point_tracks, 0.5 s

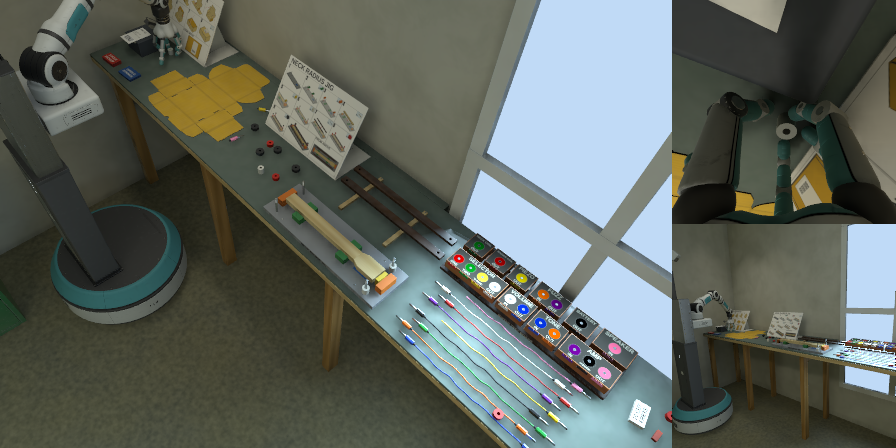R -764 -800 2428, -3 62 78, 98 -13 14, 48, tips 0 -32 147, 21 -7 147, 19 26 147, -19 26 147, -113 -37 129. Base. Camera 1446, 3 -62 -78
0: (163.9, 26.2, 2.334)
1: (162.1, 50.5, 2.423)
2: (177.2, 49.3, 2.432)
3: (0.000, -0.032, 0.147)
4: (0.021, -0.007, 0.147)
5: (0.019, 0.026, 0.147)
6: (-0.019, 0.026, 0.147)
7: (-0.113, -0.037, 0.129)
base: (0.000, 0.000, 0.000)

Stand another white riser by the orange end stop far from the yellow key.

0: (163.2, 23.9, 2.332)
1: (162.8, 48.2, 2.422)
2: (175.2, 47.3, 2.430)
3: (0.000, -0.025, 0.147)
4: (0.113, -0.036, 0.129)
5: (0.016, 0.021, 0.147)
6: (-0.015, 0.020, 0.147)
